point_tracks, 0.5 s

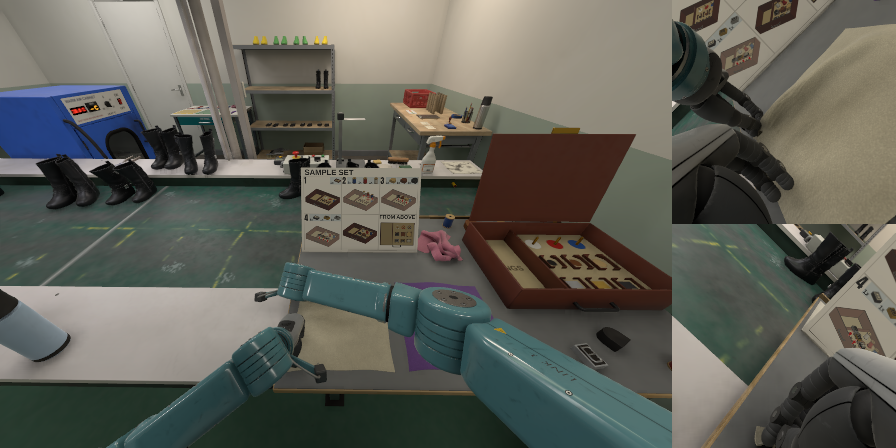R -96 209 659, -1 79 61, 0 -61 79, 0, tips 11 52 119, 21 45 121, 2 59 126. L -94 295 535, 0 80 60, 0 60 -80, 50, tips 15 -15 124, 21 -79 125, 4 -79 125. Base. Head 0 37. Camera 581, 0 -80 -60
0: (298.5, 266.5, 0.586)
1: (301.9, 297.0, 0.651)
2: (302.6, 291.1, 0.667)
3: (0.011, 0.052, 0.119)
4: (0.021, 0.045, 0.121)
5: (0.002, 0.059, 0.126)
10: (289.7, 319.3, 0.463)
11: (293.7, 362.4, 0.508)
12: (297.8, 332.0, 0.563)
13: (0.015, -0.015, 0.124)
14: (0.021, -0.079, 0.125)
15: (0.004, -0.079, 0.125)
base: (0.000, 0.000, 0.000)
head: (0.001, 0.649)

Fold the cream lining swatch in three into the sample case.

0: (299.2, 266.7, 0.588)
1: (302.5, 297.1, 0.653)
2: (303.3, 291.3, 0.669)
3: (0.019, 0.072, 0.108)
4: (0.019, 0.034, 0.115)
5: (0.005, 0.044, 0.119)
10: (290.0, 320.7, 0.466)
11: (293.9, 363.5, 0.511)
12: (298.1, 333.0, 0.566)
14: (0.021, -0.080, 0.125)
head: (0.003, 0.648)
